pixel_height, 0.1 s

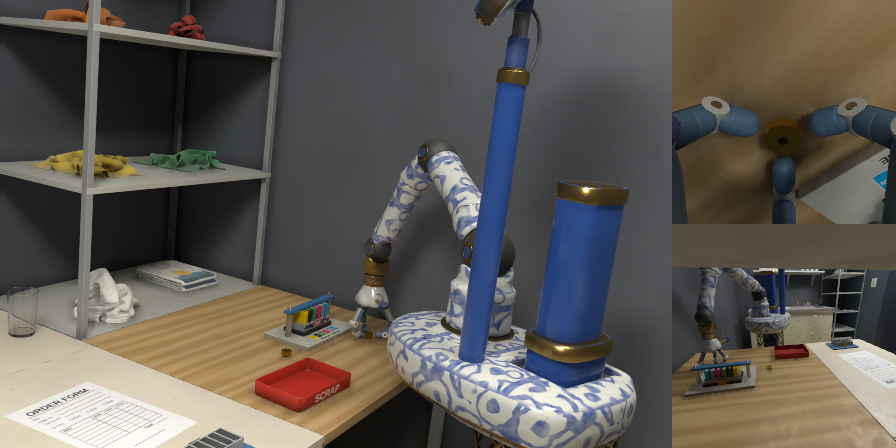R 160 679 1914, 0 100 -1, -96 0 26, 39, tips 0 -28 132, 24 14 132, -24 13 132. Base. Camera 687, 2 19 98, 99 -10 0

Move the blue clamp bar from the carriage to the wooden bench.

R368324041500500500501t500500501i500500500m501500500
